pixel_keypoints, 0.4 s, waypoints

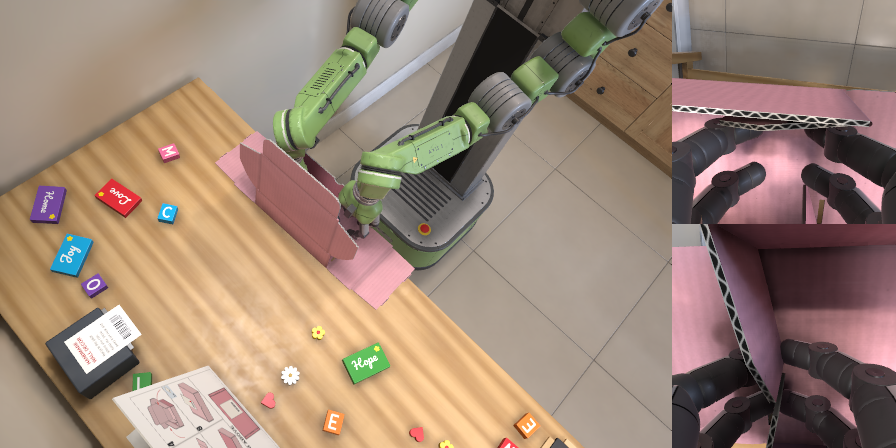R -128 -86 1292, -19 38 90, 72 68 -14, 0, tips 19 -9 145, 18 4 144, -18 2 143, -18 -11 144. L 30 -8 1254, -21 36 91, 72 68 -10, 24, tips 18 20 146, 18 -20 147, -18 -20 147, -18 20 146. Base. Camera 1140, 13 -44 -89

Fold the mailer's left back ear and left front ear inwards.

R451413515443444514448453514t500524487i500470481m500475484r500530483 L529469498524512498508488499t500500500i500500500m500500500r500500500 B500500500
